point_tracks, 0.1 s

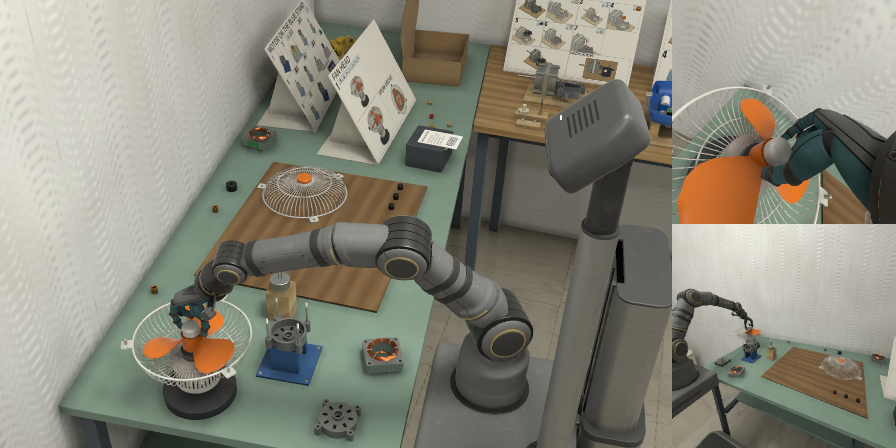R -280 201 1624, 2 81 59, -90 -24 37, 27, tips 13 12 105, 13 66 105, 6 36 60. Base. Camera 1297, -1 -81 -59
0: (182.7, 279.2, 1.554)
1: (200.9, 330.2, 1.615)
2: (180.8, 323.3, 1.633)
3: (0.013, 0.012, 0.105)
4: (0.013, 0.066, 0.105)
5: (0.006, 0.036, 0.060)
base: (0.000, 0.000, 0.000)

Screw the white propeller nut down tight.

0: (182.7, 278.6, 1.553)
1: (202.5, 325.5, 1.624)
2: (177.9, 327.0, 1.622)
4: (0.013, 0.067, 0.105)
5: (0.006, 0.036, 0.062)
